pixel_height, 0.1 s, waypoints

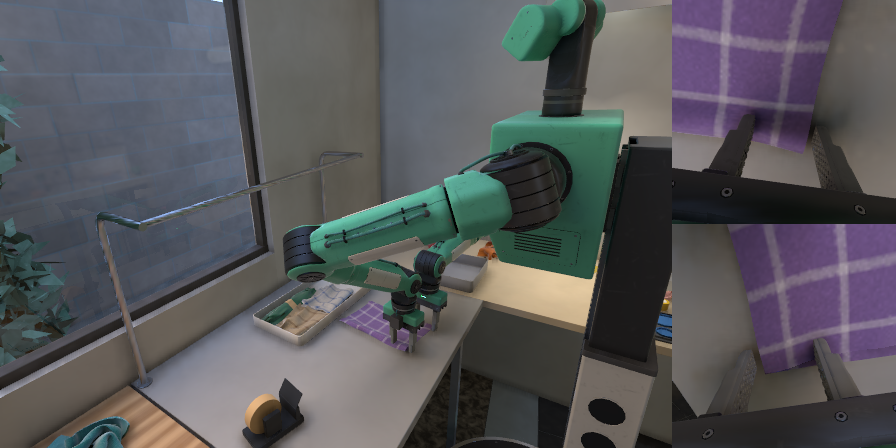R 247 713 1007, -3 100 0, -73 -3 68, 52. L 159 714 913, 0 100 3, 73 2 -68, 52. Base. Camera 730, -2 34 94, 100 5 0

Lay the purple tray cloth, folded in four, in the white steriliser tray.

R424322015500499499500 L402343014501500499500 B500500500
